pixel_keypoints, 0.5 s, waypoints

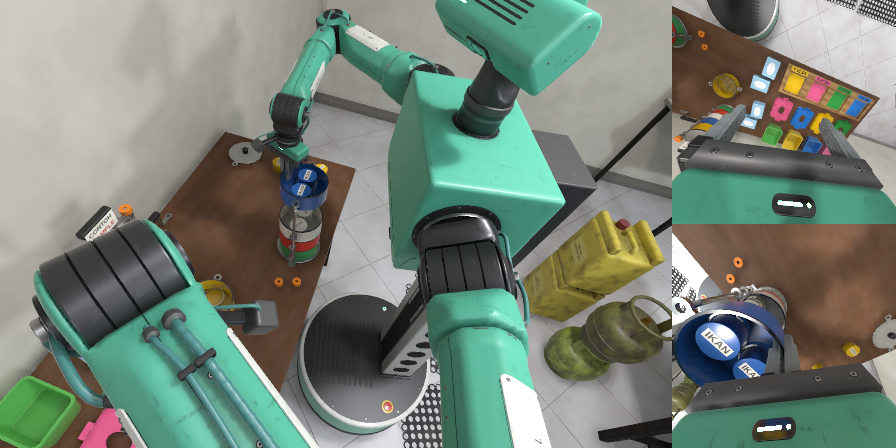R -141 -142 978, -13 62 77, -78 -54 30, 3. L -175 171 393, -14 62 77, -6 77 -63, 110. Base. Camera 1747, 13 -61 -78

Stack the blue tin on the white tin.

R451392537452442534448438531 L321661500327818500366640500 B500500500
